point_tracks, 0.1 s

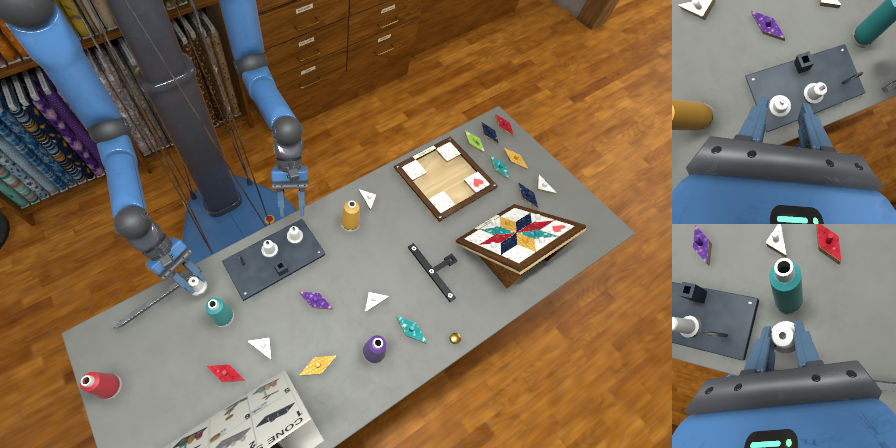R -368 153 1074, 46 70 55, -60 70 -39, 30. L -122 -37 1149, 1 91 41, -100 3 -3, 44. Base. Camera 2005, 1 -47 -88
0: (161.8, 251.3, 1.008)
1: (200.5, 274.6, 1.084)
2: (186.5, 289.1, 1.064)
10: (288.7, 168.4, 1.100)
11: (279.7, 210.2, 1.148)
12: (302.6, 209.6, 1.150)
base: (0.000, 0.000, 0.000)

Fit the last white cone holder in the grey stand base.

0: (174.4, 238.3, 1.009)
1: (212.3, 261.0, 1.087)
2: (202.0, 273.7, 1.070)
10: (288.7, 168.5, 1.100)
11: (279.7, 210.3, 1.149)
12: (302.7, 209.7, 1.150)
